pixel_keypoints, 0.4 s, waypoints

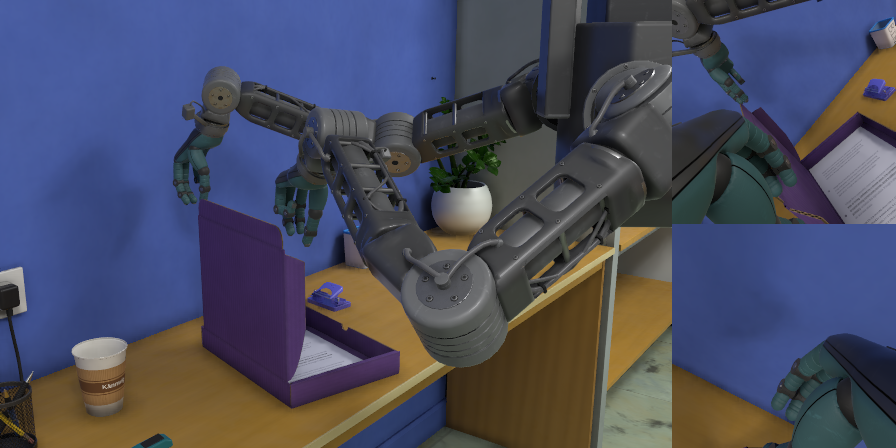R -276 -54 1533, 12 99 10, -72 2 69, 28, tips 15 25 124, 24 68 125, 6 68 125, -10 40 66. L -55 13 1247, -11 92 38, 45 39 -80, 28, tips 15 -25 124, 24 -68 125, 6 -68 125, -10 -40 66. Base. Camera 1374, -1 -97 -24

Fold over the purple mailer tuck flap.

R381371502401459505378462504t500495500i500505500m500505500r500500500 L475390497466505496457482503t500504500i500496500m500496500r500500500 B500500500
